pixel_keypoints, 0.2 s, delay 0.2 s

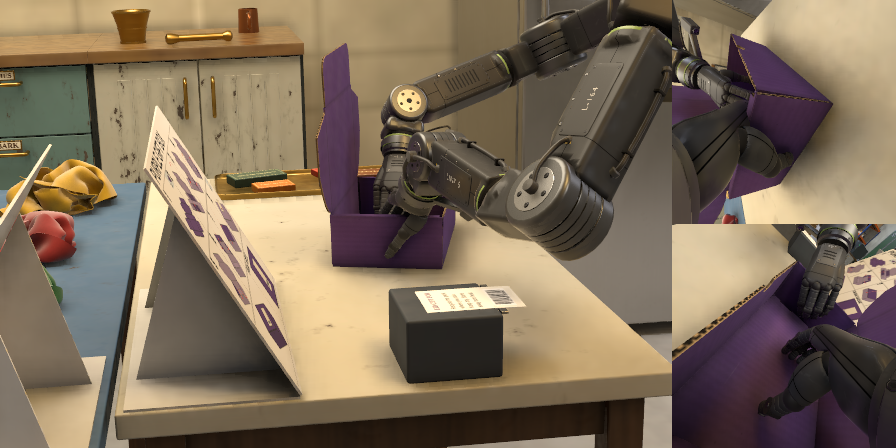R 111 5 1817, 3 97 26, -21 26 -94, 67, tips 12 0 104, 18 78 105, 3 79 105, -10 79 102, -23 77 91. L 86 43 1666, -46 85 26, -17 21 -96, 5, tips 8 -32 102, 17 -49 105, 4 -50 104, -10 -49 102, -23 -50 91. Base. Camera 497, -3 -97 -26

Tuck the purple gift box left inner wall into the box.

R564385499570483500561504498t500499500i500500500m500500500r500500500l499503499 L593448500552553499554547501t500502500i500497500m500498500r500497500l500497500 B500500500
